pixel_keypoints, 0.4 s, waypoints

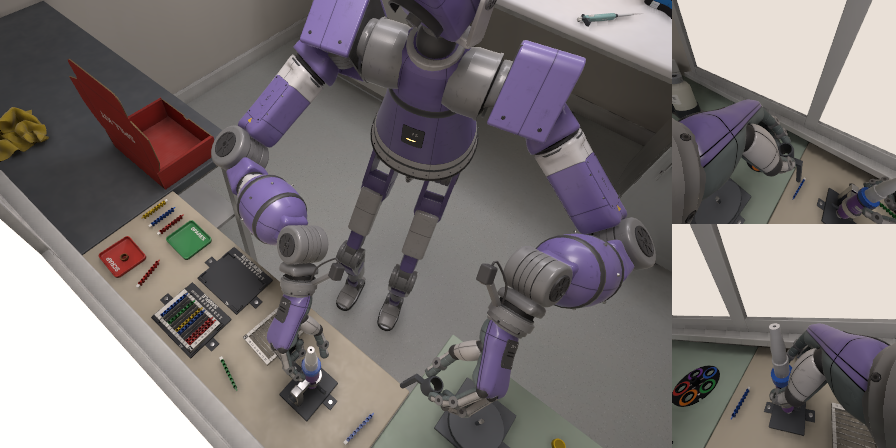R -45 255 755, 41 81 43, -71 58 -41, 26, tips 15 18 124, 16 75 126, 7 43 73, -10 40 65. L 154 246 636, -68 46 57, -10 -83 55, 20, tips 15 -29 125, 21 -64 125, 4 -65 126, -12 -60 122. Base. Camera 1737, 4 -55 -83

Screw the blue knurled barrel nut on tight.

R427671465476686502469729490t500500500m500501502r500500502 L670705499597724492601749506t502490497i499508498m500503499r500500500 B500500500
